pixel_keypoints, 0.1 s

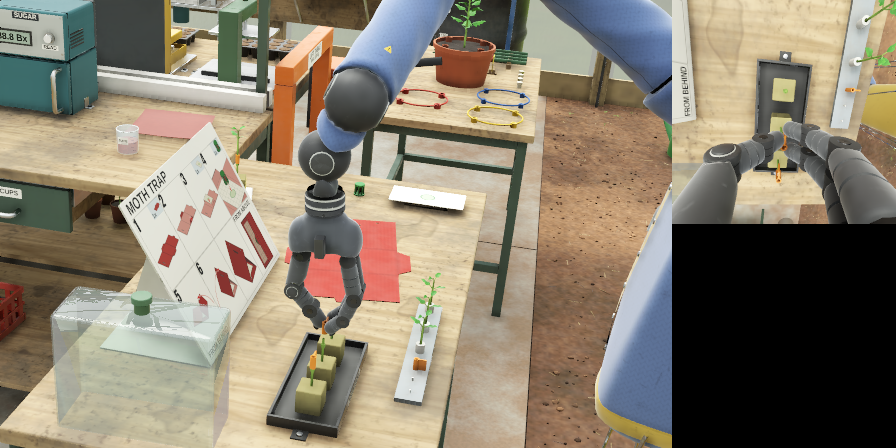R -15 143 1489, 0 92 40, 98 7 -17, 0, tips 0 -11 176, 15 8 177, -15 11 178. Base. Camera 879, 7 -91 -42

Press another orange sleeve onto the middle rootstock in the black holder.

R488530501481634500496637500t500507497i500498500m500489495 B500500500
